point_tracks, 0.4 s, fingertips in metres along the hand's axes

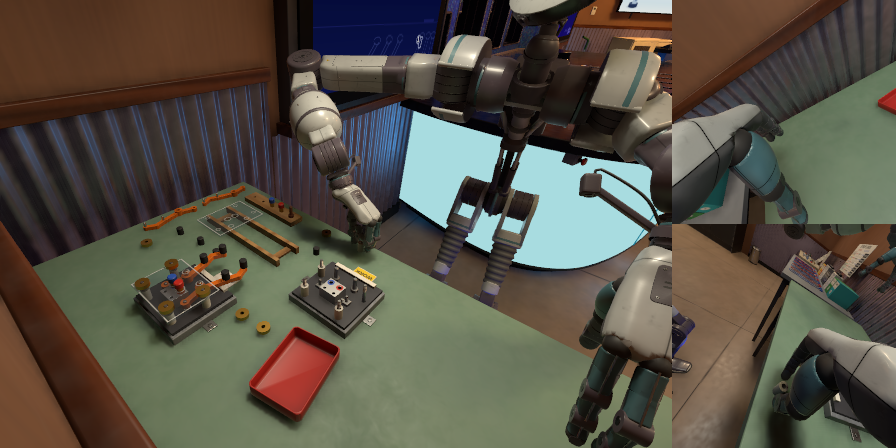R 71 51 944, -3 82 57, 66 44 -60, 15, tips 21 33 153, 23 83 155, 9 55 92. L 297 182 392, -5 83 56, 55 -45 71, 119, tips 21 14 152, 30 -130 154, 6 -130 154. Base. Camera 600, 4 -83 -56
0: (363.9, 204.8, 0.875)
1: (356.0, 238.4, 0.954)
2: (364.8, 244.3, 0.933)
3 thumb: (0.021, 0.033, 0.153)
4 index: (0.023, 0.083, 0.155)
5 middle: (0.009, 0.055, 0.092)
10: (648.0, 309.1, 0.325)
11: (590.3, 338.4, 0.441)
12: (588.5, 432.4, 0.343)
13 thumb: (0.021, 0.014, 0.152)
14 index: (0.030, -0.130, 0.154)
15 middle: (0.006, -0.130, 0.154)
base: (0.000, 0.000, 0.000)

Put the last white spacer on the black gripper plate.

0: (363.9, 204.8, 0.875)
1: (357.4, 239.3, 0.951)
2: (363.3, 243.3, 0.937)
3 thumb: (0.022, 0.041, 0.153)
4 index: (0.024, 0.074, 0.155)
10: (647.9, 309.3, 0.325)
11: (590.2, 338.5, 0.441)
12: (588.4, 432.5, 0.343)
